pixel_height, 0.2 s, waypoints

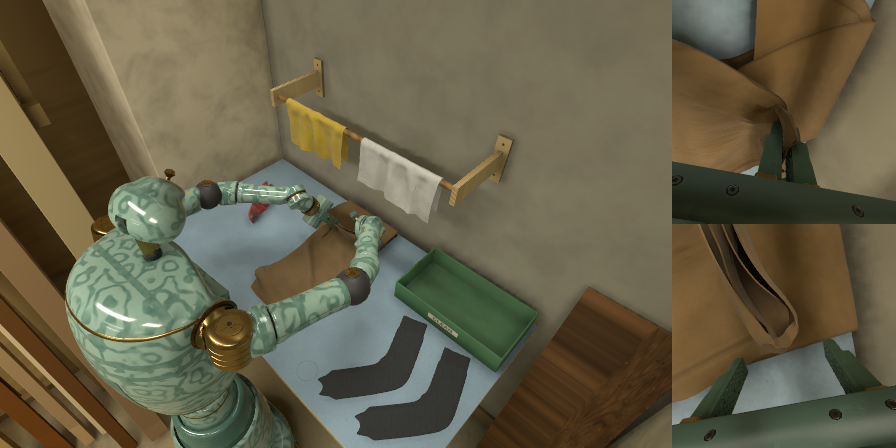R 99 1069 972, 8 88 47, 65 -41 64, 85. L -32 1051 1067, 59 78 19, 58 -58 57, 6. Base. Camera 1158, -2 70 71, 100 2 0

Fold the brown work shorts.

R365242083500500500500 L333222108500500500498 B500500500
